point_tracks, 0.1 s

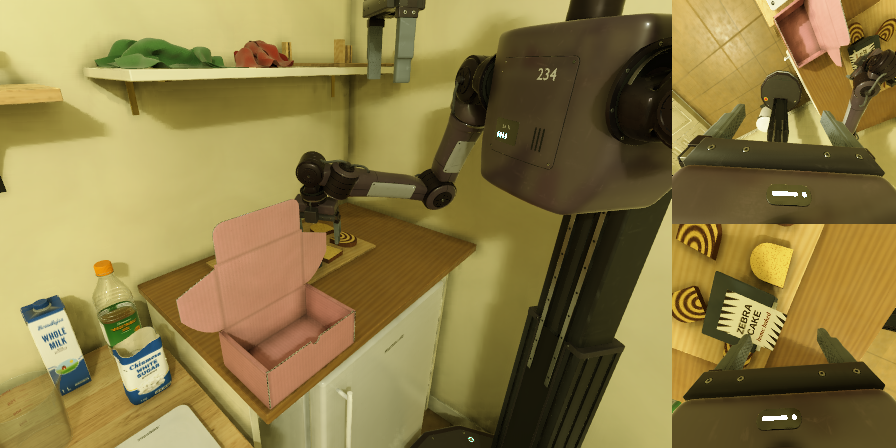R -47 34 979, 5 80 59, 97 11 -24, 94. L 73 -220 516, 0 91 41, -20 -40 89, 110. Base. Camera 1472, 0 -91 -41
0: (313.8, 198.7, 0.908)
1: (298.2, 233.0, 0.993)
2: (337.9, 237.9, 0.966)
10: (390.9, -28.6, 0.466)
11: (372.1, 70.1, 0.573)
12: (402.2, 72.2, 0.458)
base: (0.000, 0.000, 0.000)

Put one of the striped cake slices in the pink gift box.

0: (292.9, 199.2, 0.901)
1: (281.6, 232.6, 0.993)
2: (318.4, 240.4, 0.951)
10: (391.6, -28.8, 0.466)
11: (372.6, 69.9, 0.573)
12: (402.8, 72.1, 0.457)
